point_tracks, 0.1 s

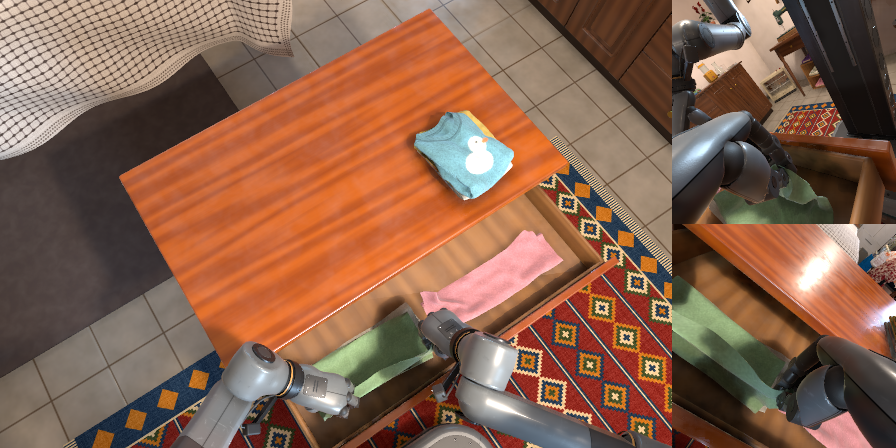R 192 238 1062, 12 50 86, -49 -72 49, 0, tips 15 49 120, 24 56 125, 6 54 124, -13 50 121. L -1 344 1030, 19 46 87, -97 -5 24, 0, tips 12 -49 120, 24 -51 123, 6 -59 126, -13 -49 121. Base. Camera 1834, -1 -36 -93
0: (437.6, 325.1, 0.959)
1: (437.9, 350.7, 1.057)
2: (431.9, 342.1, 1.067)
3: (0.015, 0.049, 0.120)
4: (0.024, 0.056, 0.125)
5: (0.006, 0.054, 0.124)
6: (-0.013, 0.050, 0.121)
10: (321.2, 395.1, 0.925)
11: (329.4, 406.3, 1.032)
12: (339.8, 407.7, 1.027)
13: (0.012, -0.049, 0.120)
14: (0.024, -0.051, 0.123)
15: (0.006, -0.059, 0.126)
16: (-0.013, -0.049, 0.121)
base: (0.000, 0.000, 0.000)

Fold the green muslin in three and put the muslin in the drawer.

0: (434.5, 321.1, 0.965)
1: (433.3, 345.0, 1.065)
2: (427.4, 336.4, 1.074)
3: (0.020, 0.070, 0.108)
4: (0.022, 0.037, 0.116)
5: (0.006, 0.046, 0.120)
10: (318.0, 391.7, 0.930)
11: (326.2, 400.7, 1.039)
12: (336.6, 401.6, 1.034)
13: (0.020, -0.071, 0.108)
14: (0.023, -0.036, 0.116)
15: (0.006, -0.047, 0.120)
